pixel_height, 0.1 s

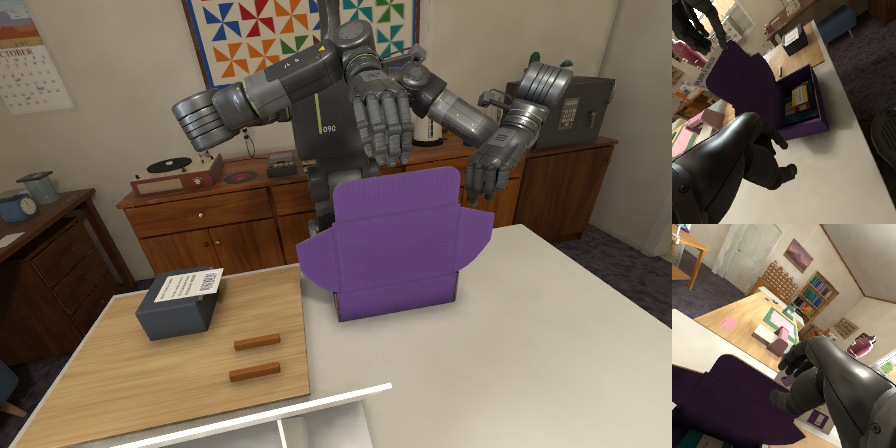R 73 148 452, 5 93 -37, 13 -38 -92, 32, tips 15 23 124, 21 70 125, 4 71 126, -13 71 122, -27 73 109. L 269 292 575, 0 100 0, 87 0 49, 14, tips 15 -27 125, 15 -67 125, 6 -43 74, -10 -40 66, -21 -39 60. Base. Camera 458, -5 49 87, 99 10 0

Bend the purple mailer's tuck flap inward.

R395169290498500500499t500500499i500500500m499500499r500500500l500500500 L481196165500500500499t500499500i500500500m500500499r500500499l501500499 B500500500
